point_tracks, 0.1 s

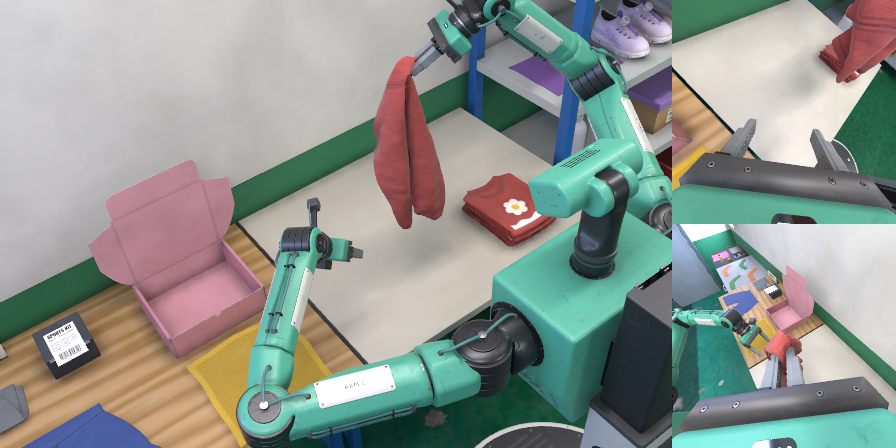R 163 -328 1554, -71 59 40, -18 -69 70, 8. L 11 64 1710, 39 11 92, 91 9 -39, 80. Base. Camera 2243, -9 -72 -69
0: (457.2, 26.6, 1.506)
1: (414.5, 69.9, 1.544)
2: (411.2, 62.7, 1.564)
10: (318.7, 246.5, 1.600)
11: (360.0, 253.0, 1.690)
12: (320.1, 248.6, 1.730)
base: (0.000, 0.000, 0.000)

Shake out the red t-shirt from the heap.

0: (457.5, 24.8, 1.512)
1: (415.3, 68.5, 1.548)
2: (411.7, 61.3, 1.568)
10: (318.3, 249.3, 1.607)
11: (361.4, 254.6, 1.693)
12: (323.0, 246.6, 1.737)
